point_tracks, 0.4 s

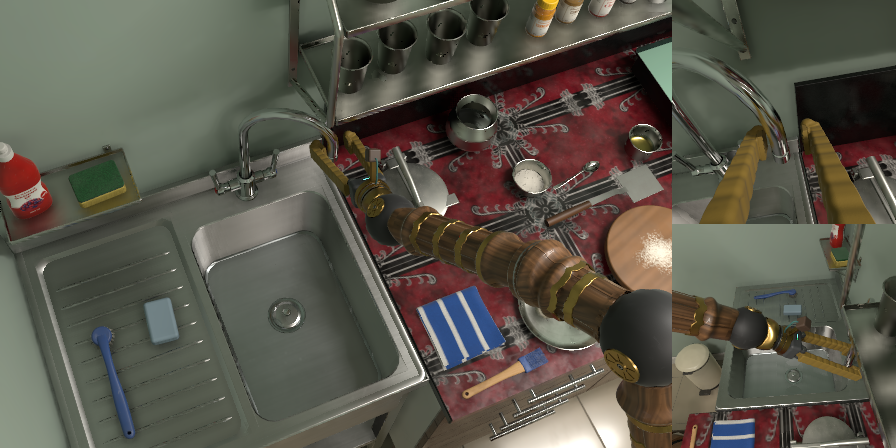R -3 -163 1809, -32 -49 81, 94 -28 21, 50. Camera 2584, 6 -44 -90
0: (352.9, 170.8, 1.712)
1: (317.7, 150.3, 1.802)
2: (349.0, 141.5, 1.817)

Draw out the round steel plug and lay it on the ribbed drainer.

0: (355.0, 176.6, 1.711)
1: (318.6, 156.7, 1.800)
2: (351.5, 147.1, 1.816)
